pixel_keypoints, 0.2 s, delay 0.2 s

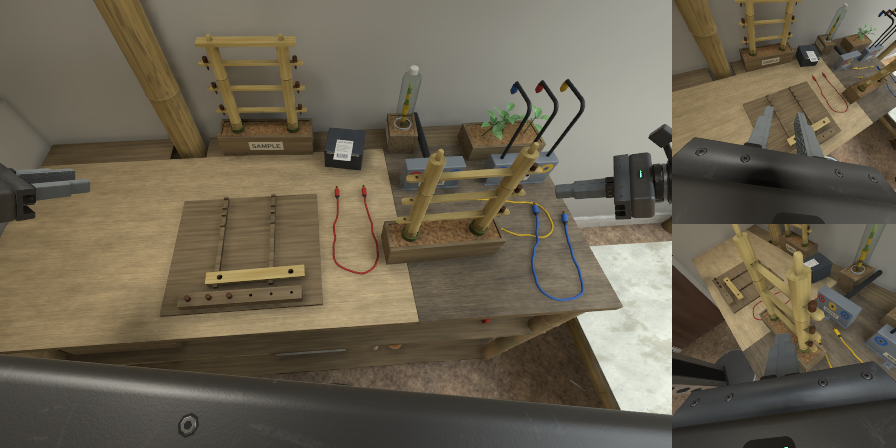R 428 -62 610, -74 3 67, 41 -77 49, 0. L -422 -69 519, 43 -22 87, 84 46 -30, 31. Base. Head 5 57. Camera 795, 0 -54 -84

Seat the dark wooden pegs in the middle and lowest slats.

R794455559712471550713456554 L138449501
